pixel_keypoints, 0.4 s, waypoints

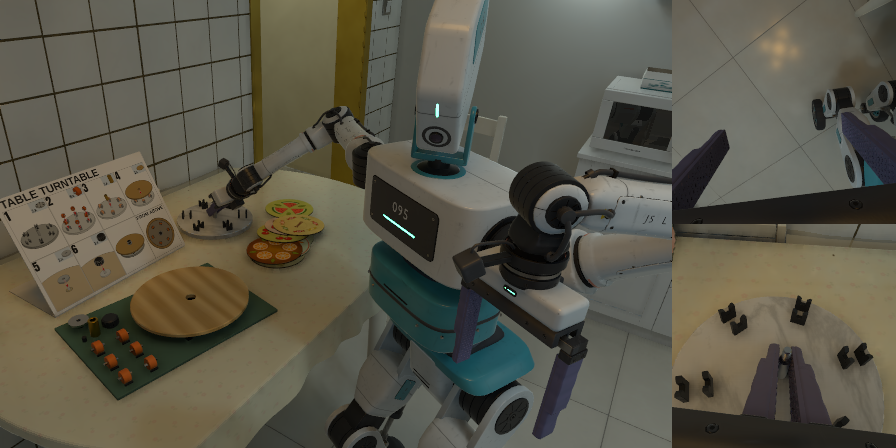R -396 -43 1714, -58 34 74, 67 -32 67, 12. L 204 202 662, -4 88 47, -50 -42 76, 128. Base. Camera 820, 5 -88 -47

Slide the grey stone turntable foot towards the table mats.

R399460494380483497385480492 L682625499623687499710804499 B500500500
